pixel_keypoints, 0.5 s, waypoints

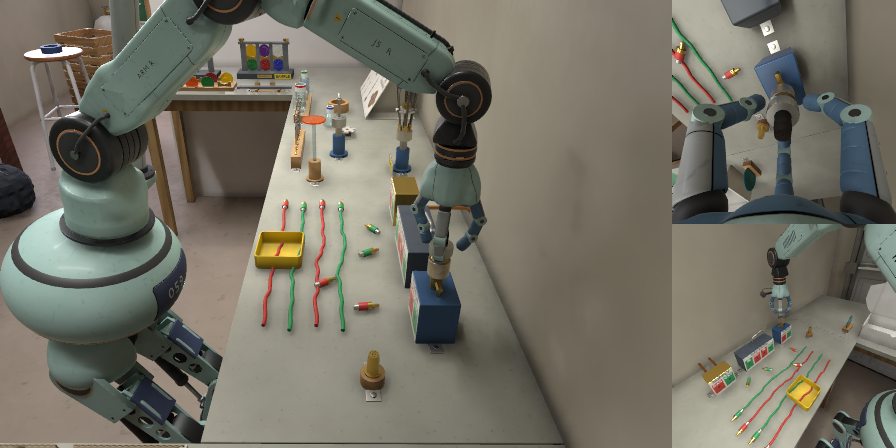R 175 34 795, 0 86 51, 65 39 -65, 49, tips 0 -32 146, 28 17 146, -28 17 147. Camera 618, 0 -86 -52

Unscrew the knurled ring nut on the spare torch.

R614430500609514504601545496t500500500i500500500m500500500
